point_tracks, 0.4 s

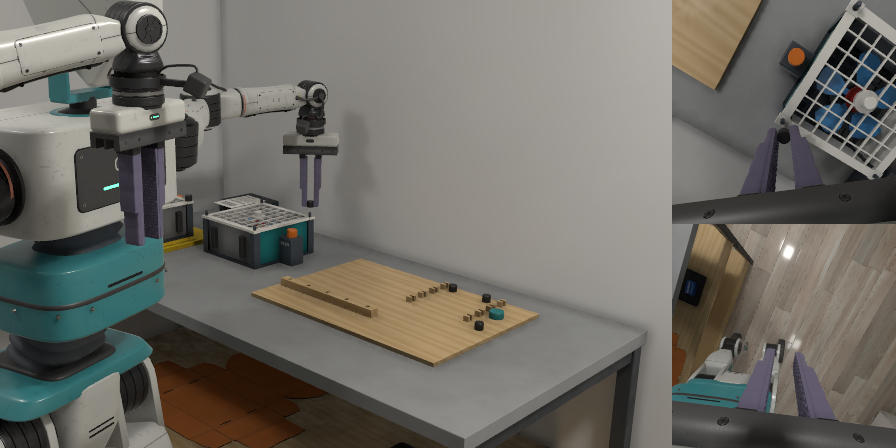R -247 10 1161, -2 96 27, -47 23 -85, 26. L -62 -56 2178, -2 96 27, -100 -3 6, 17. Base. Camera 1521, 2 -96 -27
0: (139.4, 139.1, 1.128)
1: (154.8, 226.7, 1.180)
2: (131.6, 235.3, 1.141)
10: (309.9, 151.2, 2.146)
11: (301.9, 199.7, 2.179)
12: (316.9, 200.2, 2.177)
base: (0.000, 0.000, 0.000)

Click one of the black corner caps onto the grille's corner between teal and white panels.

0: (139.3, 139.2, 1.128)
1: (154.8, 226.7, 1.180)
2: (131.6, 235.3, 1.141)
10: (310.0, 151.6, 2.143)
11: (305.3, 200.3, 2.176)
12: (313.5, 200.6, 2.175)
